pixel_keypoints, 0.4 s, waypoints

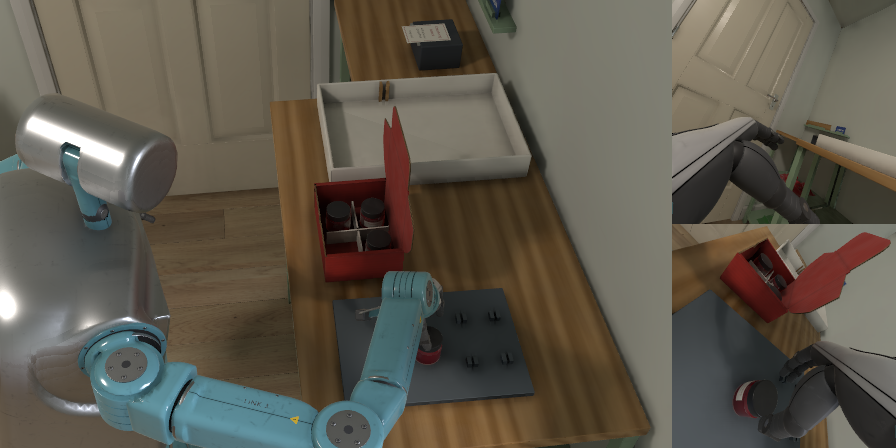R 168 183 1430, 24 75 62, 24 -66 71, 62, tips 15 9 124, 21 85 125, 4 85 125. L -422 -67 1835, 97 7 23, 1 95 -32, 96, tips 15 12 123, 21 -106 124, 4 -106 125. Base. Camera 2049, 1 -68 -73

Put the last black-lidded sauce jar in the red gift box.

R579597515586694513594640515t500500500i500500500m500500500 L262449500
